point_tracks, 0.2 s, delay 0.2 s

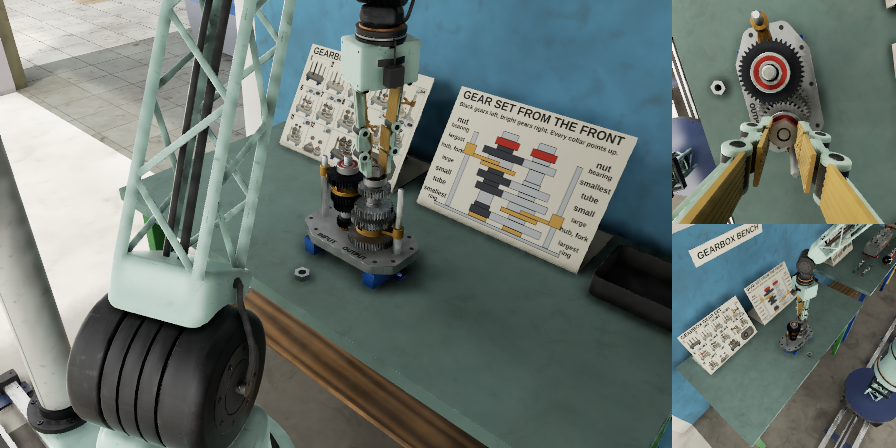R 77 -122 1185, 0 84 55, 90 -24 36, 29. Camera 798, 0 -83 -55
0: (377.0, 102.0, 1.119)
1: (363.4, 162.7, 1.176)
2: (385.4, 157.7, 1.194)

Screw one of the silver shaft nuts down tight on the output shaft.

0: (377.1, 101.7, 1.120)
1: (364.4, 159.5, 1.187)
2: (384.6, 160.3, 1.184)
